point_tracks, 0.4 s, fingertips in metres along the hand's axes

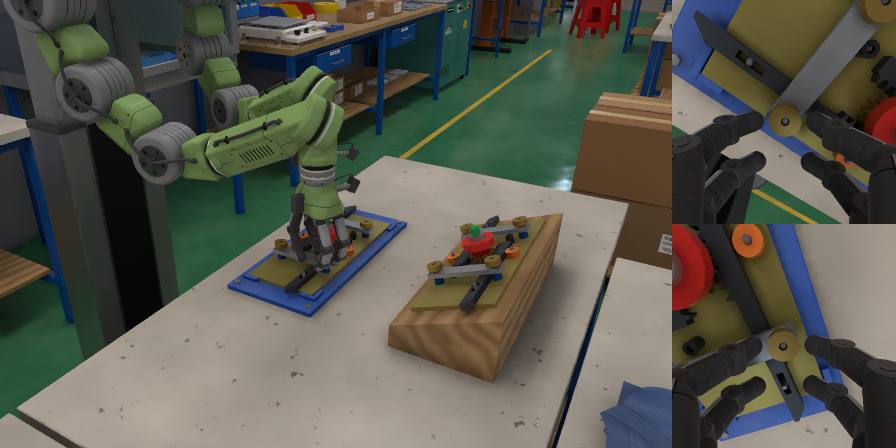R -33 59 1079, -1 89 45, 64 35 -68, 32, tips 19 -24 146, 18 24 146, -18 23 146, -18 -24 146. L -43 -31 1256, 0 89 45, 9 45 -89, 32, tips 19 24 146, 18 -24 146, -18 -23 146, -18 22 146. Base. Camera 598, 0 -89 -45
0: (316.7, 195.3, 1.025)
1: (308.3, 250.1, 1.097)
2: (326.1, 261.2, 1.061)
3 thumb: (0.019, -0.024, 0.146)
4 index: (0.018, 0.024, 0.146)
5 middle: (-0.018, 0.023, 0.146)
6 ring: (-0.018, -0.024, 0.146)
10: (313.9, 154.7, 1.202)
11: (315.4, 213.5, 1.233)
12: (313.9, 203.0, 1.279)
13 thumb: (0.019, 0.024, 0.146)
14 index: (0.018, -0.024, 0.146)
15 middle: (-0.018, -0.023, 0.146)
16 ring: (-0.018, 0.022, 0.146)
base: (0.000, 0.000, 0.000)

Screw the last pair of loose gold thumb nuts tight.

0: (313.0, 189.7, 1.012)
1: (305.4, 245.4, 1.085)
2: (323.0, 256.7, 1.048)
3 thumb: (0.018, -0.024, 0.146)
4 index: (0.018, 0.025, 0.146)
10: (317.5, 145.5, 1.200)
11: (319.1, 204.7, 1.232)
12: (316.8, 194.4, 1.278)
13 thumb: (0.018, 0.024, 0.146)
16 ring: (-0.018, 0.023, 0.147)
